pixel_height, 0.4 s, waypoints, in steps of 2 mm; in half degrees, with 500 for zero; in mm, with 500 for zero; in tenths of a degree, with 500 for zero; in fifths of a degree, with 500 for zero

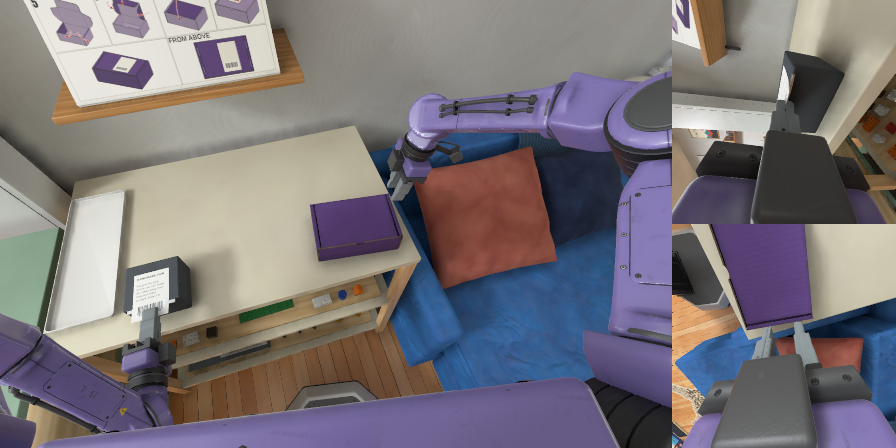R 146 585 479, -18 98 -3, -17 0 99, 30. L -396 661 195, -31 11 94, 3 99 -11, 0. Base. Head -6 57. Camera 1520, 0 84 54, 100 0 0

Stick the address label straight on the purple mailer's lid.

R395188468 L144309452499500499499 B500500500 E500499
